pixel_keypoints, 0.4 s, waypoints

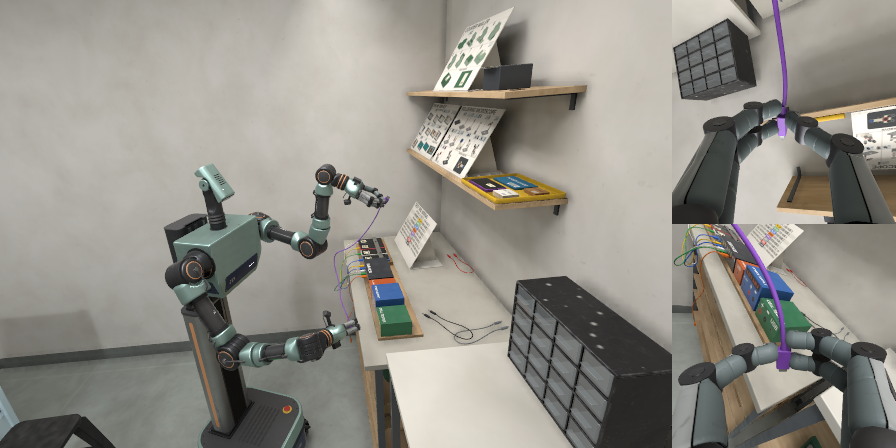R 59 367 1284, 60 -8 79, 72 -37 -58, 5, tips 0 -13 129, 12 9 130, -12 11 131. L 173 -88 1321, 90 43 -2, 29 -56 78, 2, tips 0 8 145, 12 -10 147, -12 -11 147. Base. Camera 1800, -8 -93 -35

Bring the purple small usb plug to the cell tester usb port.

R496662505513649505516647511t500511493i500491495m500490494 L521466539546486559546488566t500482490i500515493m500515493 B500500500
